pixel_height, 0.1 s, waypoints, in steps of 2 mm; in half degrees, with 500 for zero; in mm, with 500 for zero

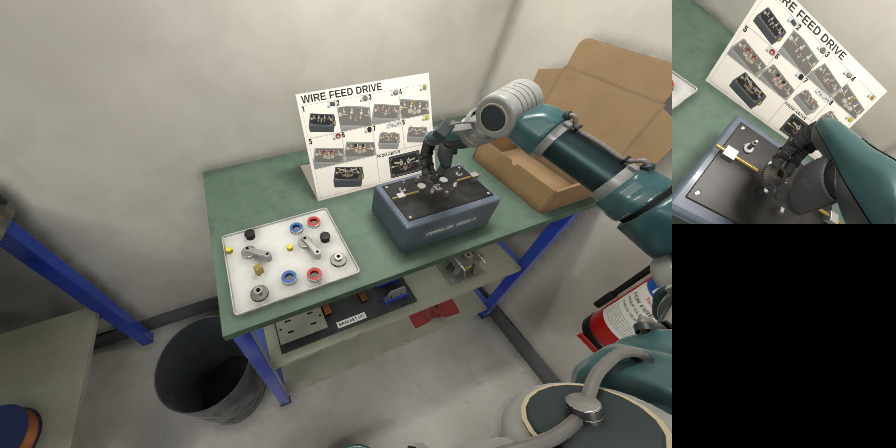R 220 404 526, 0 100 0, -36 0 93, 10, tips 15 33 124, 24 59 126, 5 57 125, -10 43 56, -22 42 51. Camera 1442, 0 74 67, 100 0 0

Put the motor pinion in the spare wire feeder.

R448175515500499500490t502512496i499492498m501496499r500500500l501499501
